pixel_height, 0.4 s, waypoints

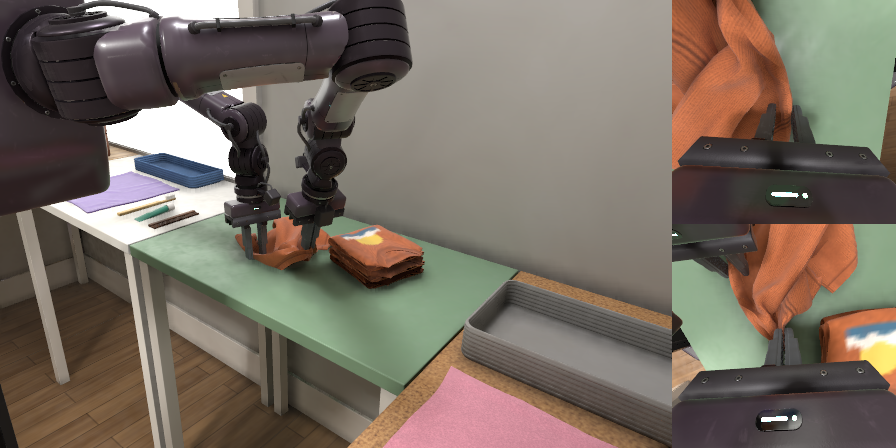R -48 417 922, -16 95 26, 84 0 54, 2. L -167 466 975, 4 100 -5, -83 0 -55, 21. Base. Camera 482, 1 38 93, 100 -2 0

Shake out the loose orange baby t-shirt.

R307242065500500500498 L255251015499501501491 B500500500
